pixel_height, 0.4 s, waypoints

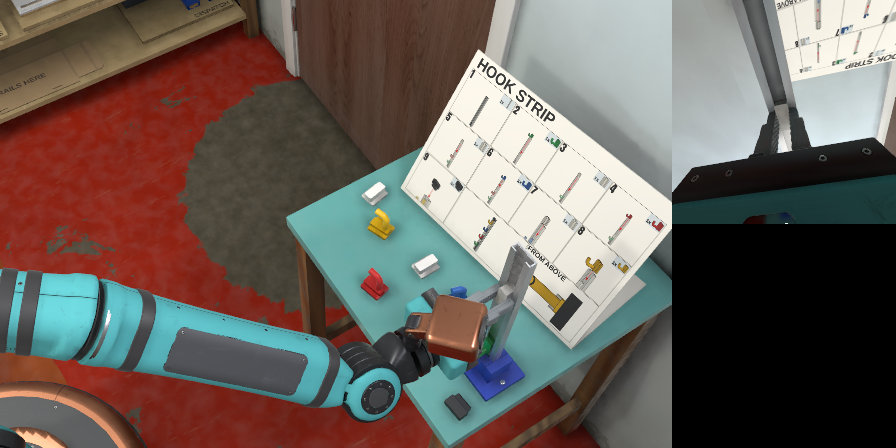R 219 1002 524, 85 -1 53, -53 0 85, 16. Camera 1243, 0 84 54, 100 0 0

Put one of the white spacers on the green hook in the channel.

R487330140500500500485
